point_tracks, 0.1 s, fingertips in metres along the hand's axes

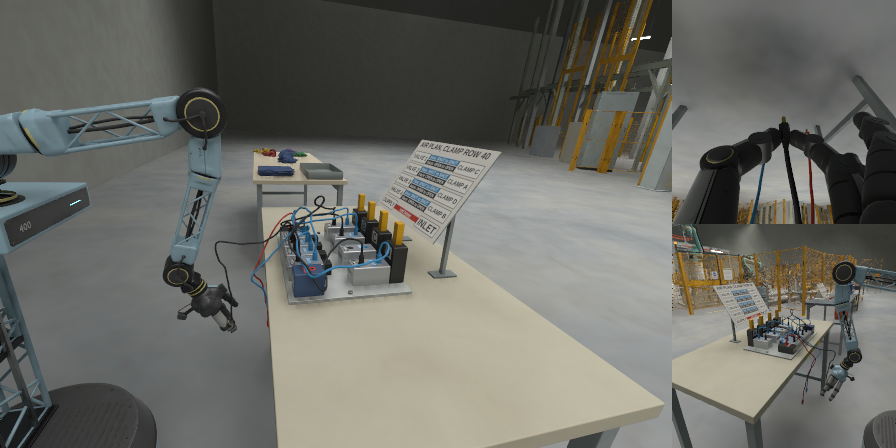R -366 346 1073, 38 76 52, -43 -35 83, 6, tips 0 -14 175, 30 95 176, 0 15 178, -30 94 176. Base. Camera 1309, 5 -94 -32
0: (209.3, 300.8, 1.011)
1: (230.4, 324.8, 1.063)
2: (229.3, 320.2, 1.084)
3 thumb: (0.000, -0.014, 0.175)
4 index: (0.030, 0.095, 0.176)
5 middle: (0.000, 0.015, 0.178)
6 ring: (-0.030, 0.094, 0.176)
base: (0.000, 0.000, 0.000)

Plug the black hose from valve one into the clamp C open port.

0: (205.8, 286.9, 0.991)
1: (224.8, 313.6, 1.041)
2: (224.0, 310.3, 1.058)
3 thumb: (0.000, 0.018, 0.156)
5 middle: (0.000, -0.033, 0.146)
